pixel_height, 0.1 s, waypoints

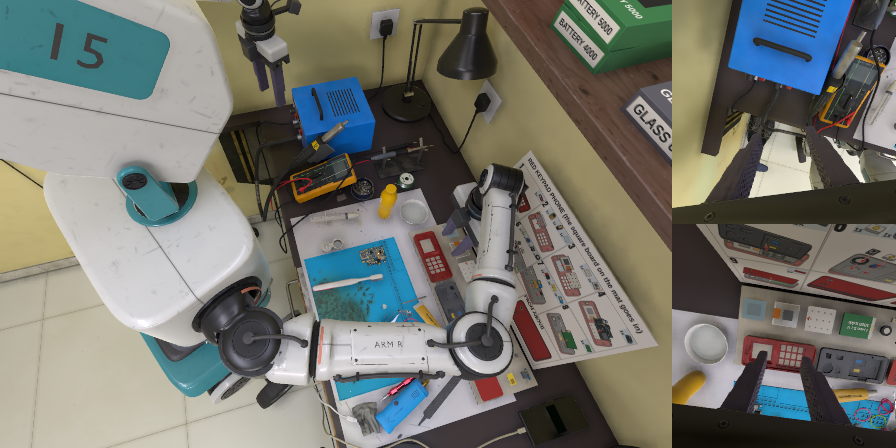R 301 787 348, -3 100 -1, 28 0 -96, 46. L -151 647 694, 0 100 0, 66 0 -76, 60. Base. Camera 898, 1 89 45, 100 -2 0

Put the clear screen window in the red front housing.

R453235094502499497500 L271092250500500500500 B500500500
